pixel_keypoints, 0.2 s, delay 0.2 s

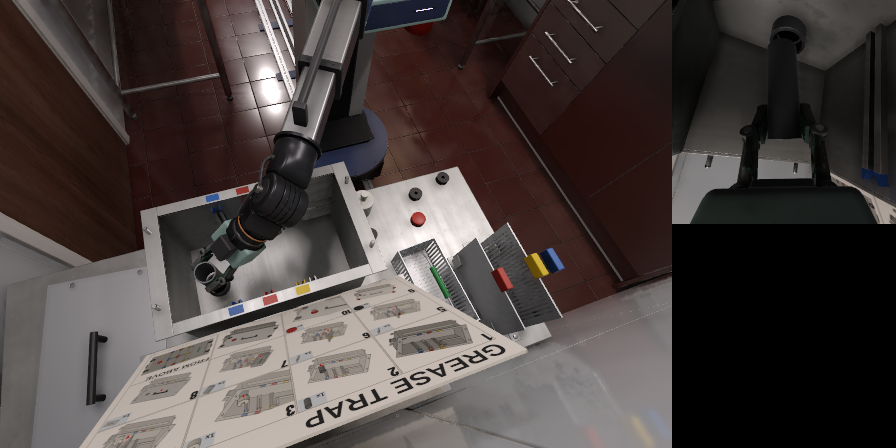R -244 95 650, -68 58 45, 60 79 -12, 39. Camera 767, 6 -42 -91

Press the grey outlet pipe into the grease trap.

R407525513366561511380593513
